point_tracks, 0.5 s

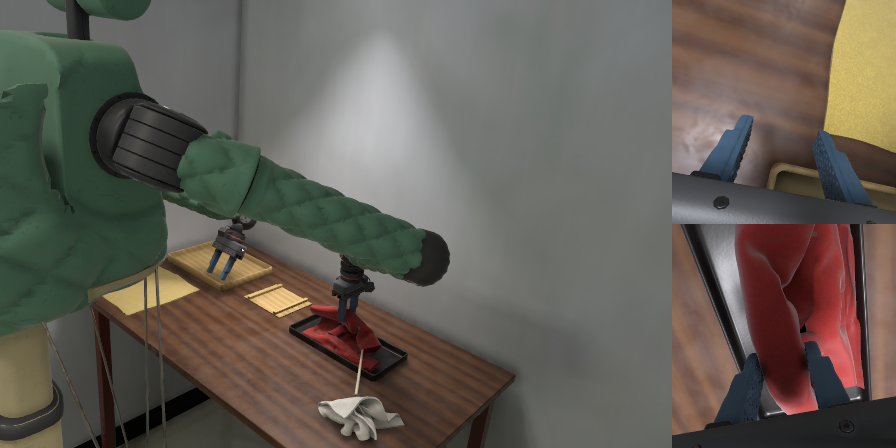R 34 272 1732, -9 93 35, -66 21 -72, 37. L -400 164 1934, -43 90 -9, -76 -31 57, 55. Base. Camera 957, 9 -93 -35
0: (350.3, 277.7, 1.689)
1: (352.3, 310.5, 1.752)
2: (339.9, 316.6, 1.711)
10: (231.8, 239.8, 1.946)
11: (208.6, 268.0, 1.956)
12: (223.1, 276.0, 1.913)
base: (0.000, 0.000, 0.000)

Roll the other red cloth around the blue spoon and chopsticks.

0: (339.6, 263.2, 1.700)
1: (341.8, 296.4, 1.763)
2: (329.6, 302.0, 1.723)
